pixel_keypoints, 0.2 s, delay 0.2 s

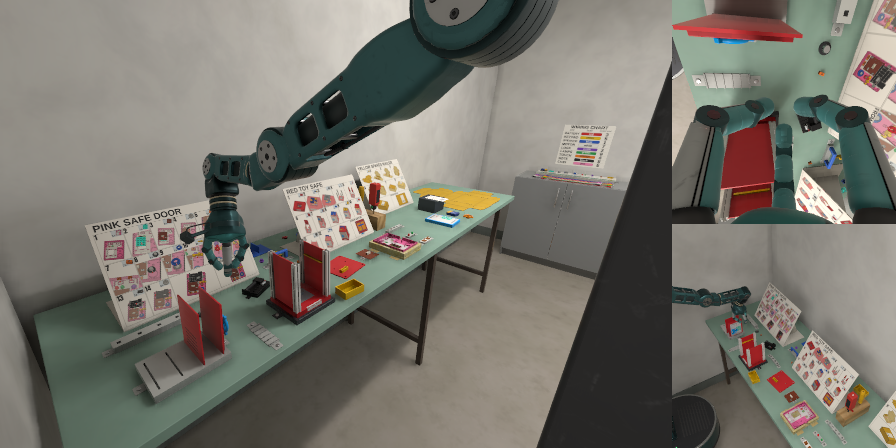R -274 106 770, -12 87 47, -35 -48 80, 24, tips 0 -20 152, 18 10 153, -17 10 152. Base. Camera 559, 1 -94 -35

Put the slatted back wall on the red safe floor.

R356514412356592400370578408i500500500m500500500 B500500500
